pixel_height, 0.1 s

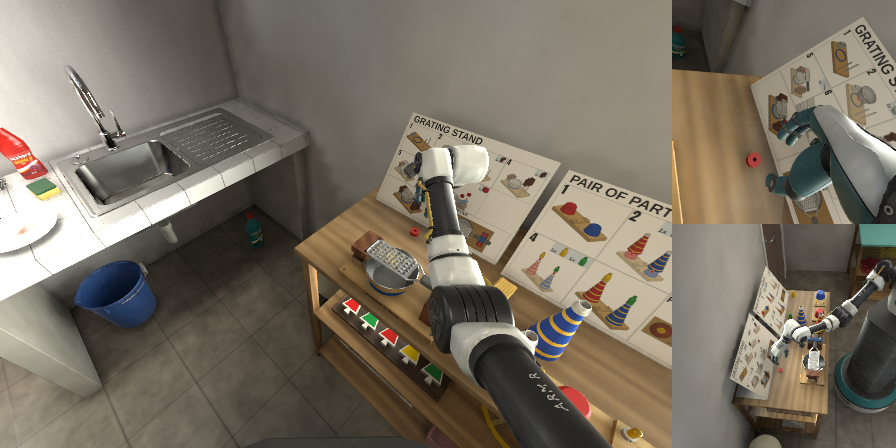R 241 523 603, -1 100 -2, -2 1 100, 48, tips 15 16 124, 24 78 126, 6 78 125, -10 40 66, -22 39 60. Base. Head -1 43. Camera 657, 0 70 71, 100 0 0

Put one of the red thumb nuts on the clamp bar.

R420210100501508499499t500500500i500499500m500500500r500499499l500500500
